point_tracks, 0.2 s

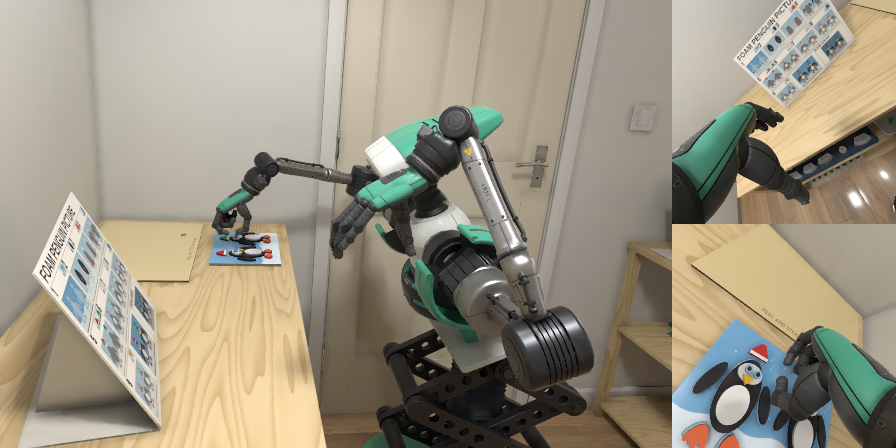R -289 33 1563, 1 95 30, -99 5 -13, 7, tips 18 31 106, 18 63 108, 6 44 74, -10 40 66, -21 39 59. L 60 38 872, -8 95 29, 99 4 15, 96, tips 15 12 123, 21 -106 124, 4 -106 125, -13 -107 122, -28 -104 102. Base. Camera 561, 7 -95 -29
0: (228.8, 193.2, 1.527)
1: (236.8, 234.4, 1.565)
2: (226.9, 235.0, 1.562)
3: (0.018, 0.031, 0.106)
4: (0.018, 0.063, 0.108)
5: (0.006, 0.044, 0.074)
6: (-0.010, 0.040, 0.066)
7: (-0.021, 0.039, 0.059)
10: (381.2, 171.9, 0.837)
11: (409.2, 248.2, 0.881)
12: (336.6, 245.9, 0.864)
13: (0.015, 0.012, 0.123)
14: (0.021, -0.106, 0.124)
15: (0.004, -0.106, 0.125)
16: (-0.013, -0.107, 0.122)
17: (-0.028, -0.104, 0.102)
base: (0.000, 0.000, 0.000)

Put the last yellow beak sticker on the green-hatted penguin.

0: (216.4, 188.7, 1.550)
1: (223.7, 229.5, 1.589)
2: (214.0, 229.8, 1.585)
10: (380.8, 172.2, 0.837)
11: (408.9, 248.5, 0.881)
12: (336.2, 246.3, 0.864)
